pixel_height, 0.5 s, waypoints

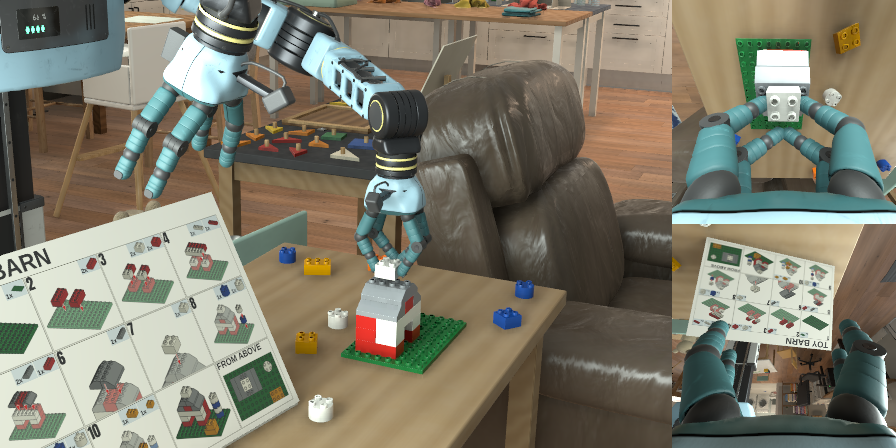R -156 245 979, -35 92 17, -43 0 -90, 112, tips 19 -66 131, 19 66 131, -19 66 131, -19 -66 131. L 90 496 1382, 0 100 0, -90 0 44, 25, tips 19 20 130, 19 -21 131, -19 -6 126, -19 5 126. Base. Camera 626, 0 30 95, 100 -1 0

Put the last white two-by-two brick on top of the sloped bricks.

R178160380500500500500m500500500r500500500 L394265124500500500484t500483494i500530486m500511494r500489494 B500500500
